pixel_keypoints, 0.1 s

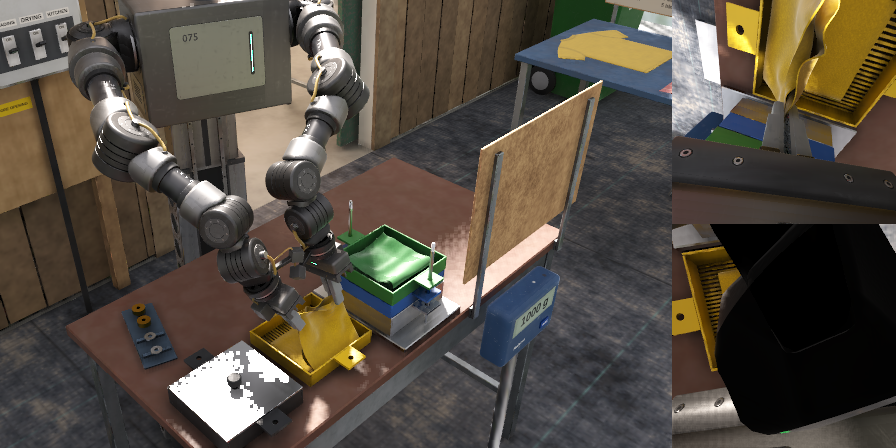R -78 197 1404, 43 63 65, 70 22 -67, 3. L 0 152 1470, 25 81 53, -71 -22 67, 3. Base. Camera 1049, 1 -83 -55

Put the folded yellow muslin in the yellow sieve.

R427598509453646508459649511 L480543508490607510500612508 B500500500
